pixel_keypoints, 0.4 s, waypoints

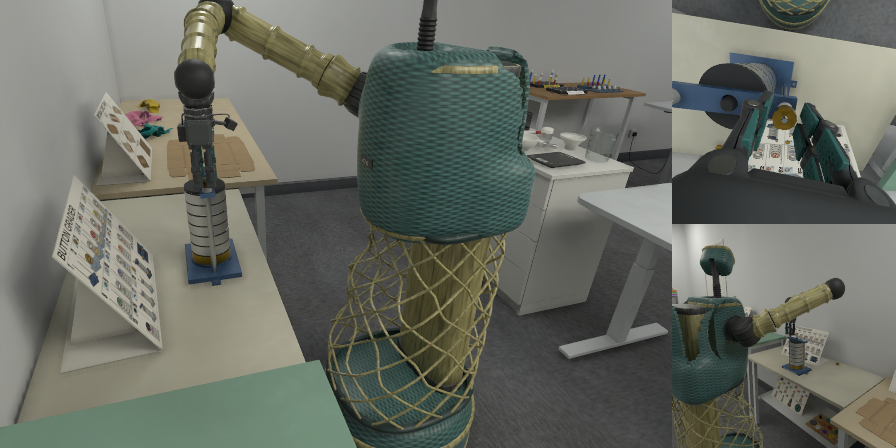R -318 -114 1117, -3 89 45, 17 45 -88, 38. Base. Camera 698, 4 -89 -45

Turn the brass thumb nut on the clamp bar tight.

R364357500369427486369431514 B500500500
